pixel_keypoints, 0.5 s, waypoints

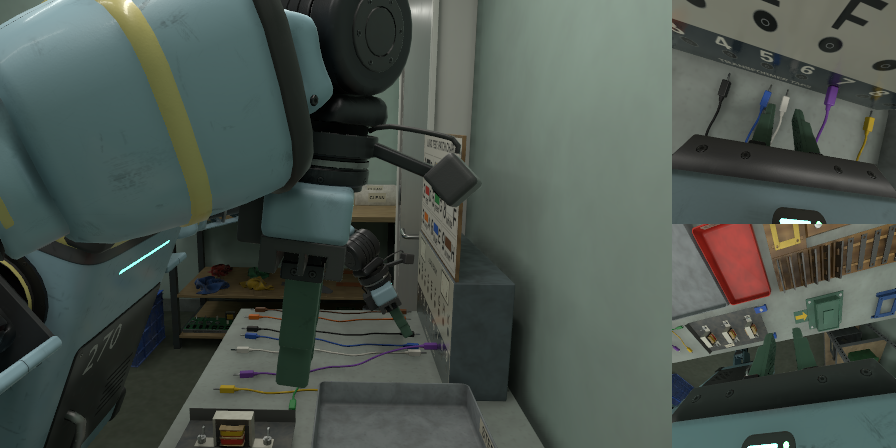R -27 89 343, -12 97 21, -4 20 -98, 25. L 153 232 1123, 50 85 17, 3 18 -98, 25. Base. Camera 508, 0 -98 -19

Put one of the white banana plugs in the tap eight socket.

R480433499 L546615508573688507571675507
